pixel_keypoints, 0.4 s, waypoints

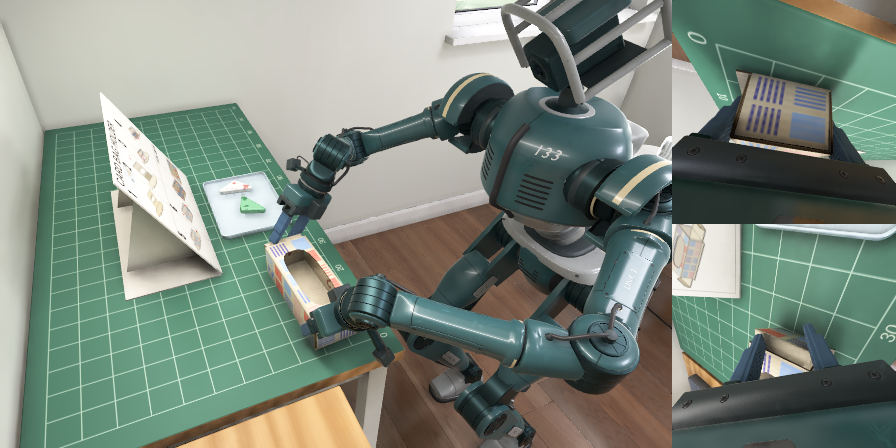R -110 28 1008, -49 81 33, 54 -2 84, 49. L -10 176 868, -30 31 90, -89 26 -38, 90. Base. Camera 698, 3 -80 -60

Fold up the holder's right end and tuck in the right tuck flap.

R474448501437519501459518500 L514627502468656504517628499 B500500500
